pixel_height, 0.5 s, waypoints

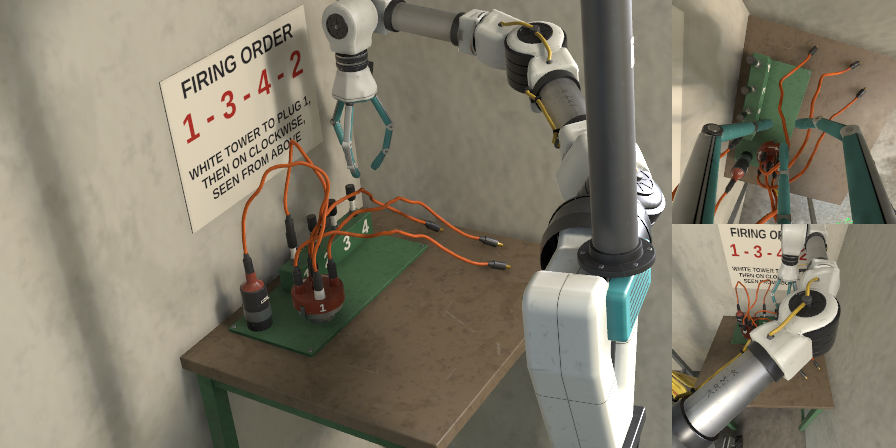R -63 882 1821, -4 100 0, 65 2 -76, 39, tips 0 -26 199, 22 13 199, -22 13 200. Base. Camera 1125, -6 48 87, 99 13 0

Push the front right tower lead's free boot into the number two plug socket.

R427165213504505463509t500495500i504502500m496503500 B500501500
